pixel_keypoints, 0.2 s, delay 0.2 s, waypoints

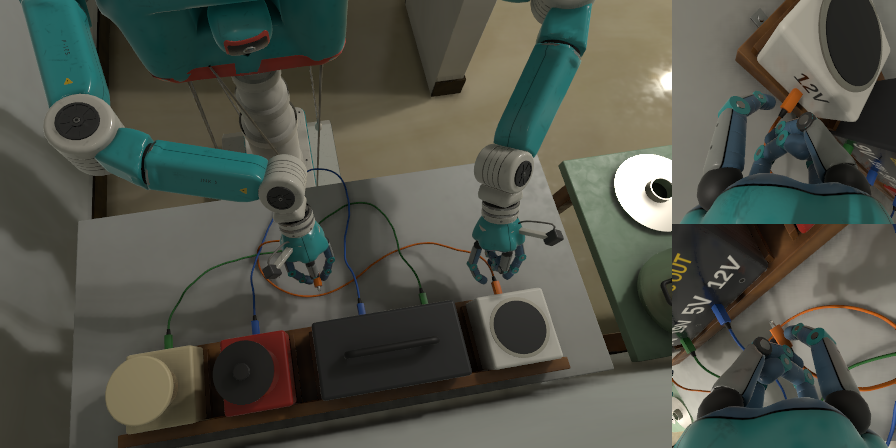R -39 96 782, 19 73 65, -27 -60 75, 0, tips 0 17 97, 10 0 123, 0 -16 70, -14 0 126. L 293 95 786, 12 86 49, 14 48 -87, 0, tips 0 -17 97, 21 0 123, 0 17 70, -21 0 123. Base. Camera 840, 1 -33 -94

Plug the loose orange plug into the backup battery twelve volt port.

R463505494478583494476568499t500506488i491500495m500499508r513500494 L661491499660581497653569503t500494489i500500500m500500508r500500500 B500500499
